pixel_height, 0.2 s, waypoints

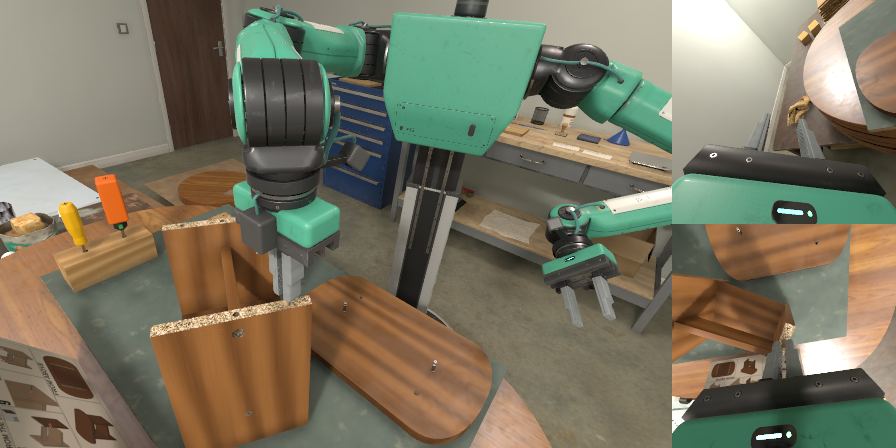R -40 281 310, 1 100 1, 76 0 -65, 6. L 465 420 427, -20 29 -93, -52 78 36, 40. Base. Camera 772, 3 53 85, 100 -6 0

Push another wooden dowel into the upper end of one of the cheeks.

R287288486500500500494 L590314352500500500500 B500500500
